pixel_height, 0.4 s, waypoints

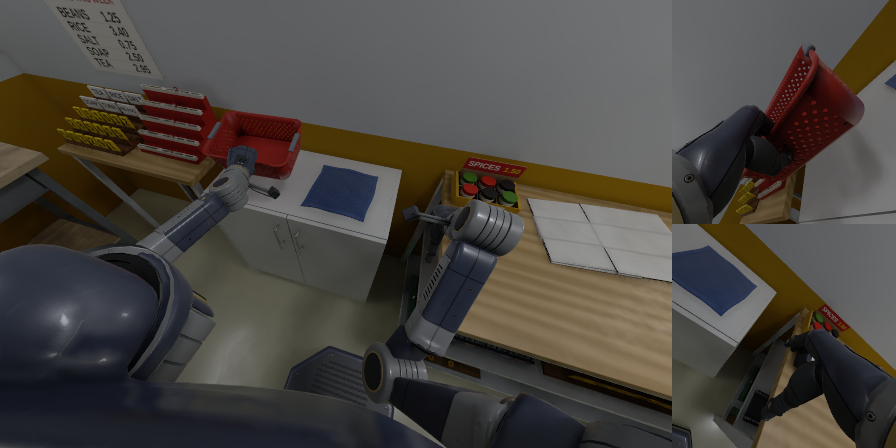R 238 476 299, 0 100 0, 30 0 96, 96, tips 15 -12 123, 21 106 124, 4 106 125, -13 107 122, -28 104 102. L -280 487 586, -30 74 60, -18 57 -80, 0, tips 15 -34 124, 21 -47 124, 4 -50 124, -14 -52 123, -28 -60 109. Base. Head 17 54. Camera 654, 0 81 58, 100 0 0

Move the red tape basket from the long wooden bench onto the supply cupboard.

R430237177500500500500 L243160168501503500500t503482494i499509496m500502499r501503499l500499500
